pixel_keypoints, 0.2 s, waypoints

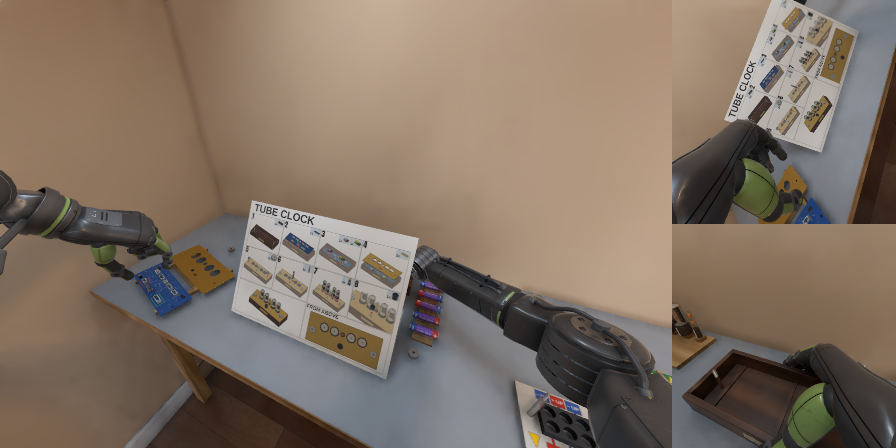R 110 128 763, -58 53 62, 32 -55 77, 96, tips 13 -11 122, 21 102 125, 4 100 125, -13 98 122, -28 111 98. L -344 81 441, -15 71 68, -85 26 -46, 25, tips 15 -19 124, 15 -75 125, 6 -43 74, -10 -40 66, -21 -39 59. Base. Camera 1340, 0 -85 -52

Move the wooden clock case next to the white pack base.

R562531499531576506537542492t500518504i500489503m501491500r500497500l500499501 L280494500t500500500i500500500m500500501r501500500l500500500 B500500500
